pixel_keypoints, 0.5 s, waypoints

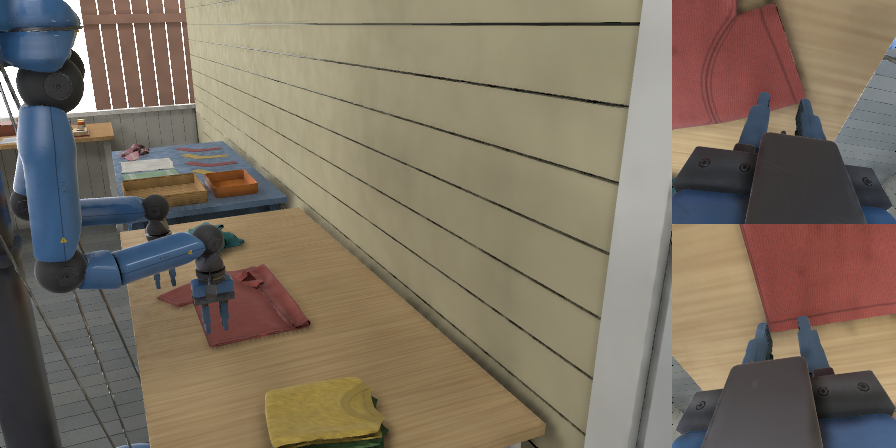R -293 248 1465, 3 94 33, 93 -15 34, 32. L -488 167 1714, 3 94 33, -92 15 -35, 32. Base. Camera 753, -3 -94 -33

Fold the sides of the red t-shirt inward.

R378601508372669508393663508 L326543507322603506340598506 B500500500
